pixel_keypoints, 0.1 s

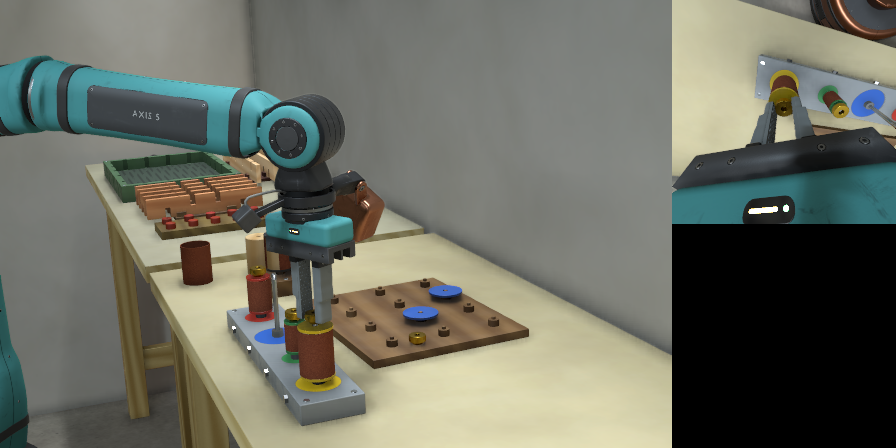R -28 107 1210, 6 97 23, -71 -13 69, 23. Camera 517, -5 -97 -24

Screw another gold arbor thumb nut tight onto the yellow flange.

R471487499478630504476623496
